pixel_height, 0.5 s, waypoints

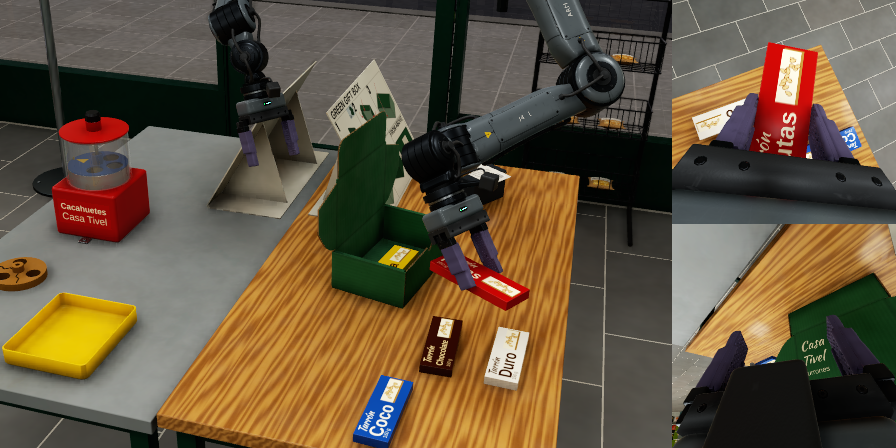R -116 727 1674, 25 92 -32, 78 0 63, 94. L 247 720 1190, 41 78 -47, -75 0 -66, 57. Base. Camera 948, 1 47 88, 100 -2 0

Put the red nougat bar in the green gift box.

R272153223500500500500 L435234204499565499490
